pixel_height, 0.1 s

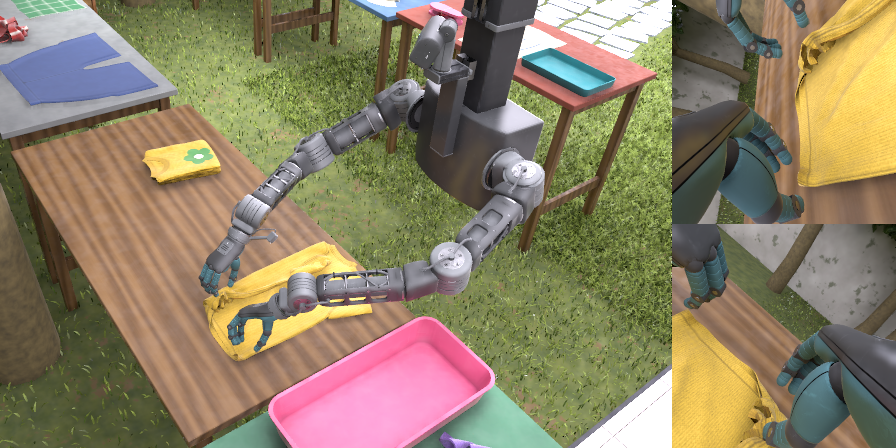R -228 1256 1239, -9 99 -11, -65 -14 -75, 40, tips 15 19 124, 21 75 125, 4 74 125, -12 75 122. L -140 1271 1065, -23 91 -35, 87 3 -49, 34, tips 15 -22 124, 21 -71 125, 4 -71 125, -12 -71 121. Base. Camera 1335, 4 63 77, 100 -6 0

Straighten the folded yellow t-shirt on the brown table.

R223290062502502499499t500500500i500500500m500500500r500500500 L248342064500500500499t500500500i500499500m500500500r499500500 B500500500
